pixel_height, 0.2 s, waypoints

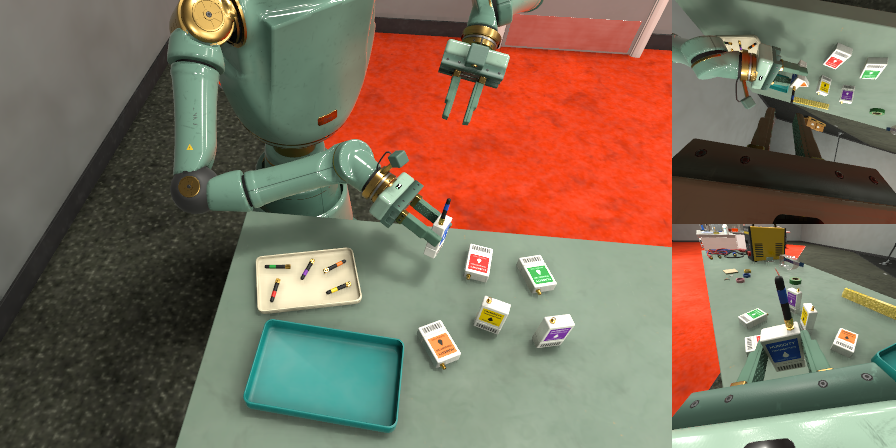R 192 692 587, 78 30 -55, -49 -25 -83, 44. L 220 545 735, -30 59 -75, 95 11 -29, 26. Camera 791, 1 75 66, 100 -1 0

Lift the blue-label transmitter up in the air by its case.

R432229109488492510490 L450124236496506492500
